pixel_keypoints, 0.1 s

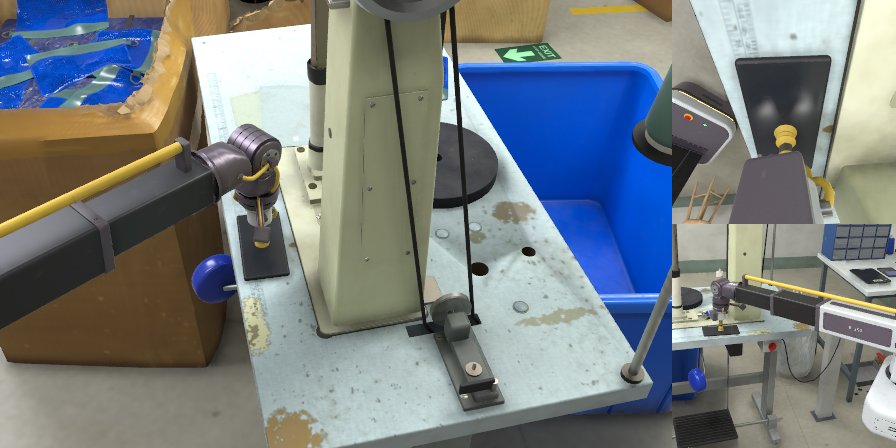R -123 31 1327, 0 73 69, 93 -26 27, 0. Camera 1690, 0 -73 -69

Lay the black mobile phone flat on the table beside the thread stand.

R421448503420532502431527502
